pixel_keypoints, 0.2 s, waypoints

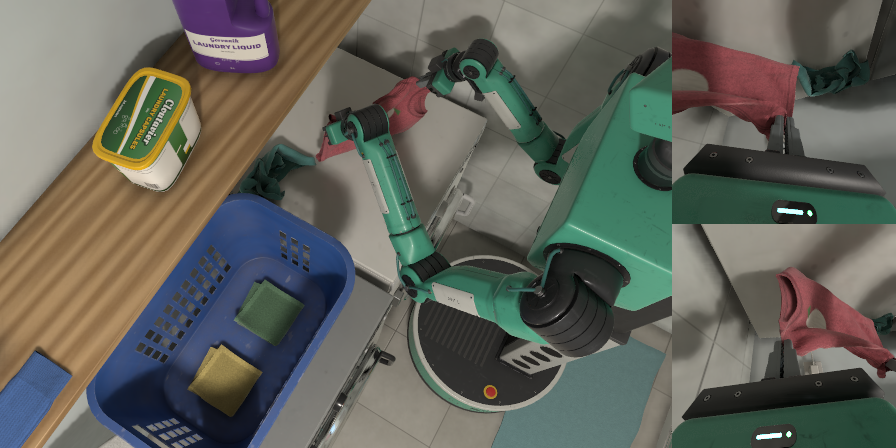R 228 -376 1410, -49 1 87, -43 87 -25, 2. L -4 -239 1359, -36 -9 93, -86 41 -29, 3. Base. Camera 1403, -2 -36 -93

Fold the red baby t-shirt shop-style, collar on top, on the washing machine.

R611259494581273493579279494 L518353488495359489501355487 B500500500
